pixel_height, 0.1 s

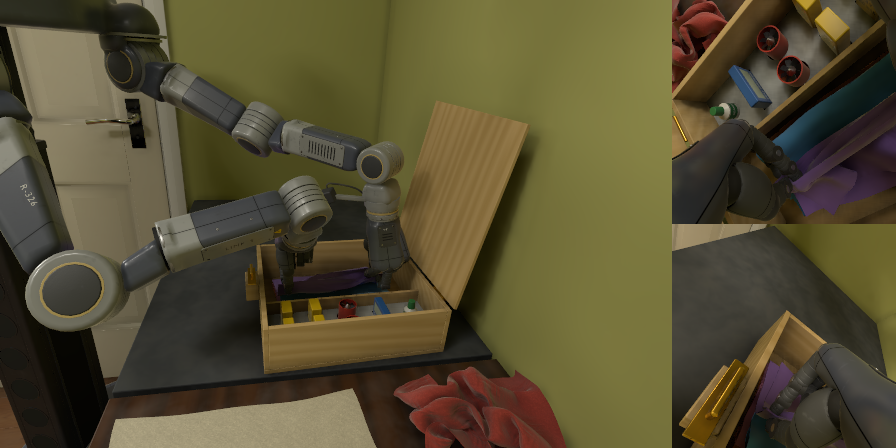R -75 414 645, 0 100 0, -22 0 98, 2, tips 15 26 124, 19 40 121, 7 45 63, -10 43 56, -22 42 51. L 97 404 685, -2 83 56, -25 -54 80, 0, tips 12 -44 121, 26 -47 124, 6 -63 123, -10 -43 56, -22 -42 51. Base. Camera 469, 2 40 92, 100 -5 0

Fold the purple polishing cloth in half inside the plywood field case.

R286284050500500500498t502514497i501492496m500499501r500500500l501499500 L372272062500500500500t506486494i493511494m500504499r500500500l501500500 B500500500
